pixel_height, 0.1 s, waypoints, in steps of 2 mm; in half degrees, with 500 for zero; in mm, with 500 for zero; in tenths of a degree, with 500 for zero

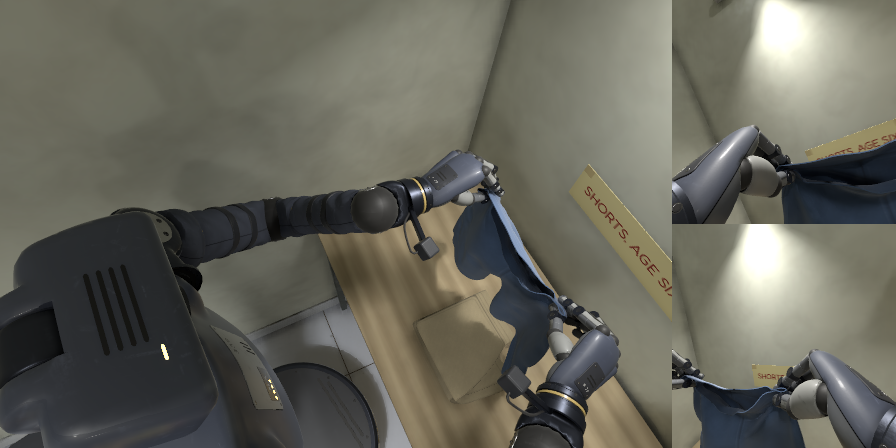R 274 670 190, 2 58 81, 86 -42 28, 0, tips 16 40 125, 22 54 127, 3 48 126, -12 47 122, -28 49 109. L 208 671 396, 69 71 14, -59 67 -45, 0, tips 15 -39 125, 21 -52 126, 2 -47 125, -12 -47 122, -27 -49 110. Base. Camera 1916, -8 89 46, 100 9 0

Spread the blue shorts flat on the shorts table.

R561308624500499500500t503538480i497478490m502489493r500500500l500502500 L493191623500500500501t505463481i498523489m503510494r500499500l500500500 B500500500
